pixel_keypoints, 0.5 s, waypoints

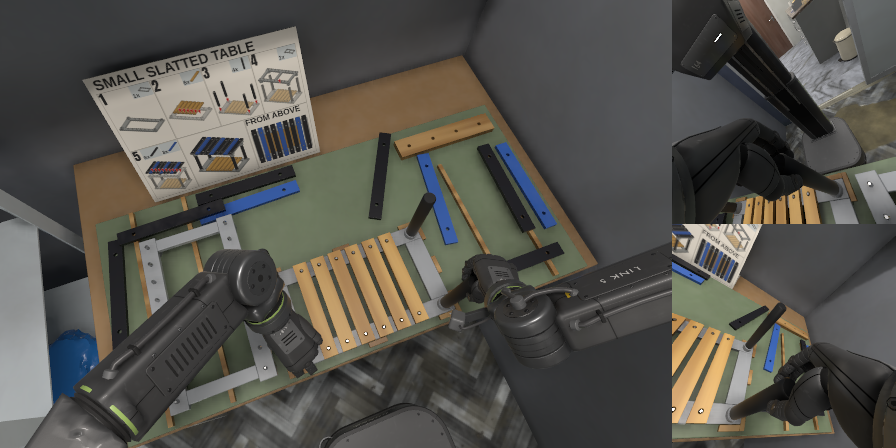R 231 103 662, -2 38 92, 12 -92 38, 20, tips 12 21 104, 20 52 106, 6 53 106, -8 35 47, -18 35 43. L -67 208 613, -1 38 92, -66 -70 28, 19, tips 15 -21 104, 20 -53 105, 5 -53 105, -8 -36 47, -18 -35 43. Base. Camera 847, 2 -38 -92

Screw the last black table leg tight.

R661556498641606497626569499t499496500i500504500m500504499r500500500l500499501 L451682498444685493471698504t499502500i500497500m500498500r500500500l501501501 B500500500
